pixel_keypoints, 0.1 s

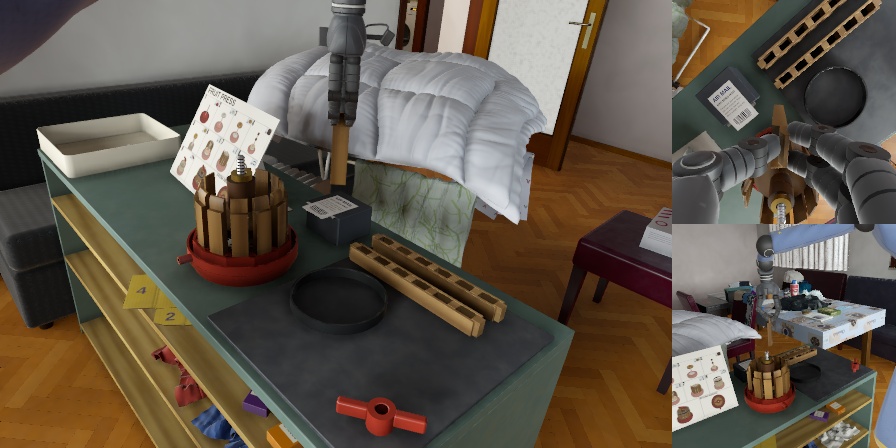R 12 -212 962, -5 89 45, -3 45 -89, 2, tips 0 -13 175, 15 11 177, -15 11 178. Base. Camera 600, 6 -88 -47

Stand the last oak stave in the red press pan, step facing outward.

R481222507479319504479322509t500527485i500479490m500478489 B500500500
